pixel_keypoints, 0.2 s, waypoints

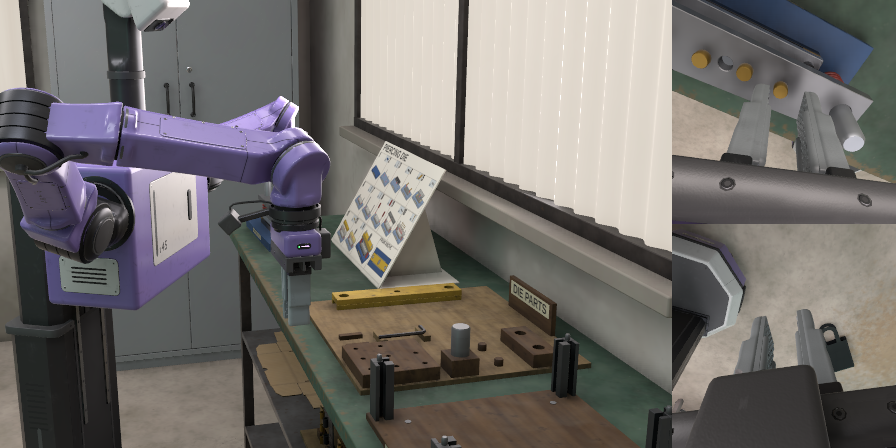R -55 122 1198, 0 97 25, 28 24 -93, 22. L -139 -81 2294, 0 97 25, 54 21 -82, 25. Base. Camera 1404, 0 -97 -25

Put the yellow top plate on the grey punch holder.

R458505500 L451374484460446477445438491 B500500500
